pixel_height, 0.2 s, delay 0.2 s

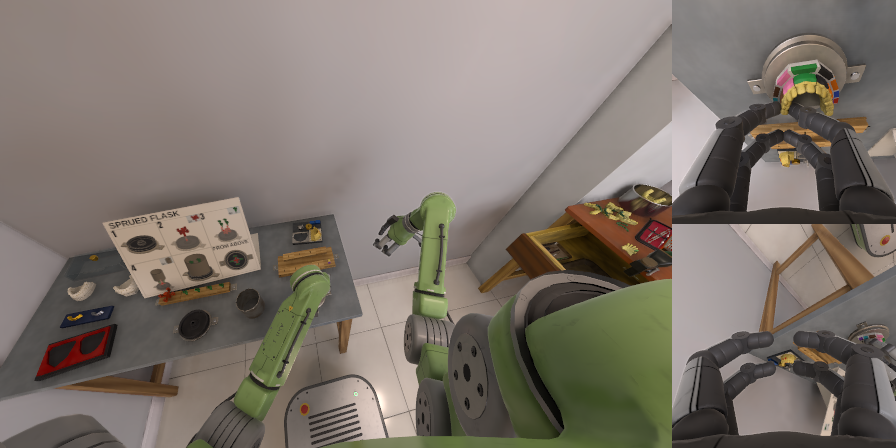R 158 636 452, -39 89 24, -46 4 -89, 19, tips 19 -17 130, 18 17 131, -18 17 131, -18 -17 131. L -65 725 339, -1 90 44, -100 0 -3, 5, tips 18 11 147, 18 -10 147, -18 -6 146, -18 6 146. Base. Camera 779, 0 77 64, 100 0 0

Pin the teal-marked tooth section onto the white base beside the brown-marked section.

R381240143500500500499t500500500i500500500m500500500r500500500 L316280064500500500506t500503500i500496500m500497500r500503500
